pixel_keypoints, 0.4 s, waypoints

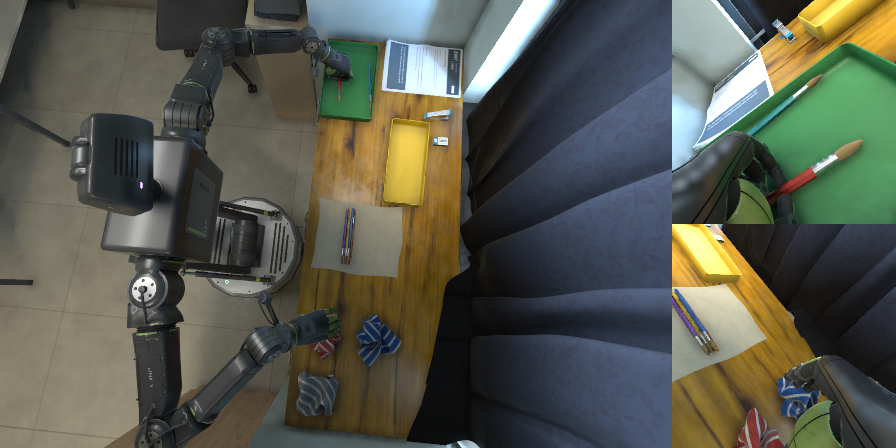R -61 263 937, 0 20 98, 96 -27 6, 96, tips 15 -12 123, 21 106 124, 4 106 125, -13 107 122, -28 104 102. L 17 -560 1308, 1 20 98, -100 -2 1, 1, tips 18 -35 106, 19 -57 107, 6 -44 64, -10 -41 58, -21 -41 53. Base. Camera 1922, 0 -20 -98

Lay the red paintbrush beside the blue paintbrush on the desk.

R475644500 L503254499502285499504285499t500497499i500502499m500500500r499499499l500500500 B500500500
